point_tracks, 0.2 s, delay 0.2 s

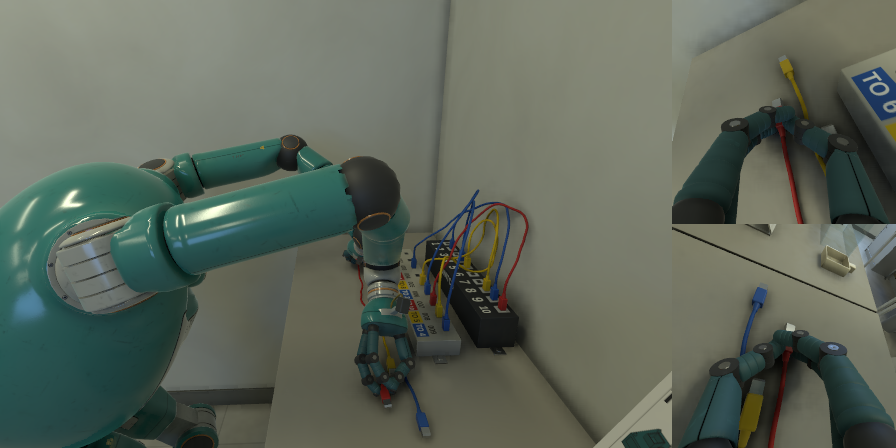R 87 270 619, -2 84 -55, -92 -23 -32, 0, tips 0 -7 142, 12 -3 141, -12 15 146. L 72 104 1089, -2 33 94, 92 37 -11, 0, tips 0 7 143, 12 3 141, -12 -15 147. Base. Camera 479, -1 -94 -33
0: (383.3, 314.8, 0.685)
1: (392.0, 385.1, 0.622)
2: (381.5, 384.0, 0.616)
3: (0.000, -0.007, 0.142)
4: (0.012, -0.003, 0.141)
5: (-0.012, 0.015, 0.146)
10: (363.2, 247.5, 0.976)
11: (362.6, 259.7, 1.088)
12: (356.3, 257.1, 1.091)
13: (0.000, 0.007, 0.143)
14: (0.012, 0.003, 0.141)
15: (-0.012, -0.015, 0.147)
base: (0.000, 0.000, 0.000)

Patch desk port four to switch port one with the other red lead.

0: (382.7, 309.5, 0.681)
1: (391.3, 379.7, 0.619)
2: (380.8, 378.5, 0.612)
3: (0.000, 0.015, 0.129)
4: (0.012, -0.015, 0.134)
5: (-0.012, -0.014, 0.132)
10: (362.7, 242.3, 0.972)
11: (362.2, 255.2, 1.084)
12: (355.8, 252.6, 1.087)
13: (0.000, -0.016, 0.129)
14: (0.012, 0.015, 0.134)
15: (-0.012, 0.015, 0.132)
